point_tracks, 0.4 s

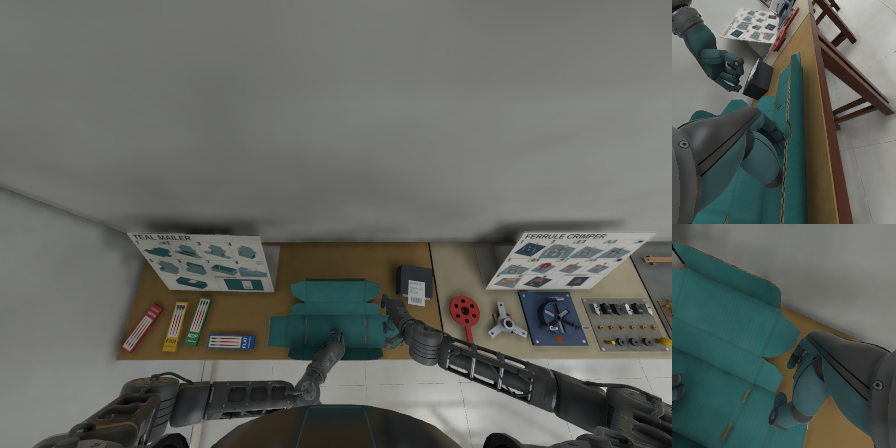R 161 317 774, -24 54 81, 0 -83 56, 25, tips 16 19 107, 16 75 108, 6 43 74, -10 40 66. L -21 427 818, -16 -3 99, -87 48 -13, 31, tips 14 -24 125, 21 -70 126, 4 -70 125, -12 -70 122. Base. Head 0 69. Camera 1696, 0 -36 -93
0: (397.8, 306.4, 0.677)
1: (382.3, 321.8, 0.761)
2: (380.8, 307.9, 0.787)
3: (0.016, 0.019, 0.107)
4: (0.016, 0.075, 0.108)
5: (0.006, 0.043, 0.074)
6: (-0.010, 0.040, 0.066)
10: (334.6, 360.8, 0.699)
11: (323.2, 343.7, 0.814)
12: (335.4, 336.0, 0.821)
13: (0.014, -0.024, 0.125)
14: (0.021, -0.070, 0.126)
15: (0.004, -0.070, 0.125)
16: (-0.012, -0.070, 0.122)
base: (0.000, 0.000, 0.000)
head: (-0.001, 1.199)

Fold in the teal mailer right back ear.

0: (396.4, 296.7, 0.730)
1: (380.7, 315.2, 0.804)
2: (381.7, 303.2, 0.834)
10: (332.5, 359.3, 0.714)
11: (323.7, 341.5, 0.830)
12: (330.9, 336.9, 0.835)
13: (0.025, -0.035, 0.122)
14: (0.022, -0.059, 0.124)
15: (0.004, -0.069, 0.125)
16: (-0.013, -0.071, 0.122)
